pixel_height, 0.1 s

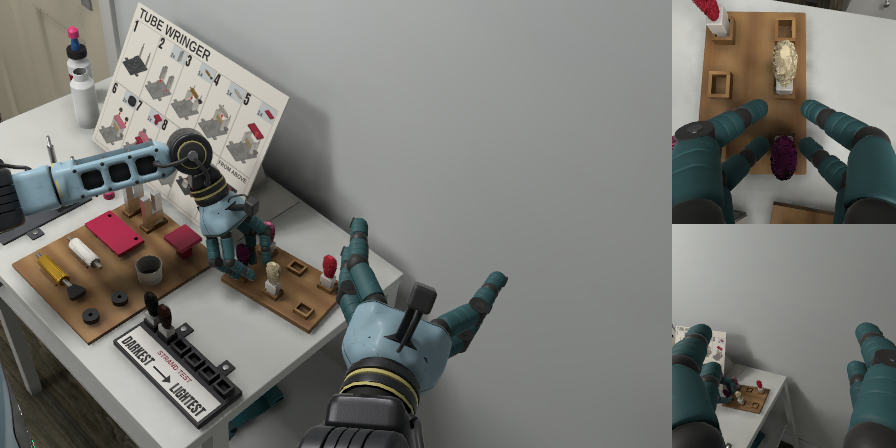R 116 489 451, 30 7 95, 94 13 -31, 112, tips 19 -66 131, 19 66 131, -19 66 131, -19 -66 131. L -72 928 850, 46 83 -31, -56 0 -83, 25, tips 19 21 131, 19 -21 131, -19 -21 131, -19 21 131. Base. Camera 980, 6 69 72, 100 -8 0

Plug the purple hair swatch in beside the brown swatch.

R419270491500500500500 L249264053500500500490t500495500i500505500m500505500r500495500 B500500500
